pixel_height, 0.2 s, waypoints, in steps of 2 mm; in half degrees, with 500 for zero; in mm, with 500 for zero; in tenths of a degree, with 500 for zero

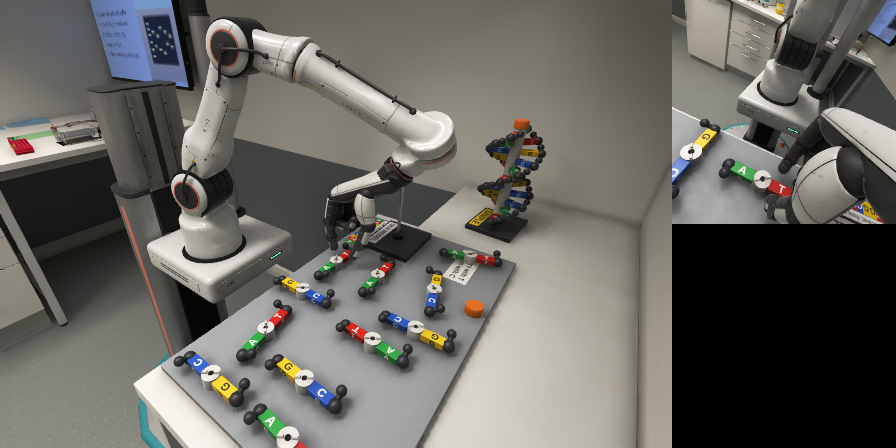R 16 418 651, -15 97 -17, -77 -1 64, 18, tips 22 39 177, 22 95 178, 9 62 106, -14 57 94, -30 56 85. Base. Camera 1373, 0 48 88, 100 1 0

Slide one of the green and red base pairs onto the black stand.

R344251470500500499493t500505500i500494500m500500500r500500500l501500500 B500500500
